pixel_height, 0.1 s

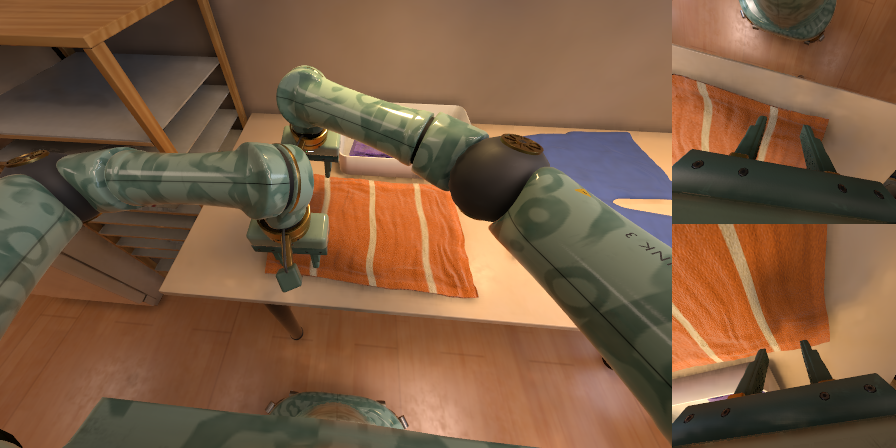R -47 390 427, 1 97 26, -100 -2 9, 45. L -65 392 194, 2 100 4, -100 2 6, 47. Base. Head 5 55. Camera 462, 0 82 57, 100 0 0

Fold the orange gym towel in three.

R315170072500500500500 L299259070 B514527498
